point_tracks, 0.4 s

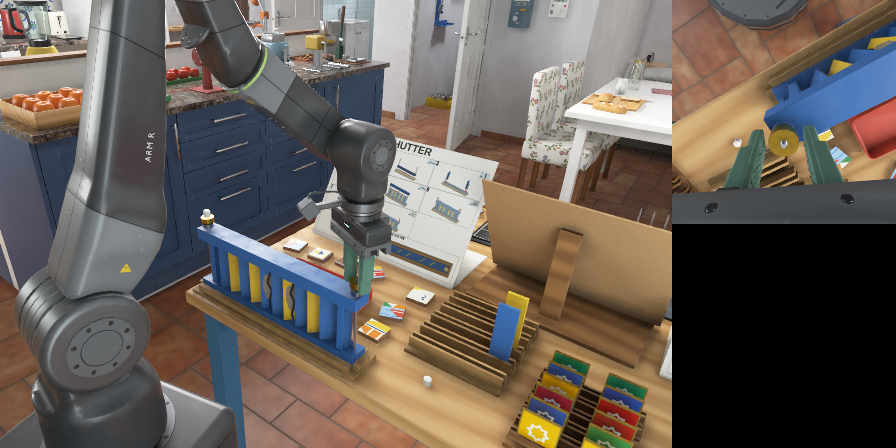R 35 92 814, -2 89 45, -47 -41 78, 34. Base. Camera 1429, 3 -89 -45
0: (359.6, 213.2, 0.760)
1: (364.7, 287.3, 0.793)
2: (348.1, 271.0, 0.835)
base: (0.000, 0.000, 0.000)

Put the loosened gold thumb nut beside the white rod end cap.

0: (359.9, 213.2, 0.760)
1: (349.2, 287.0, 0.792)
2: (362.9, 271.4, 0.835)
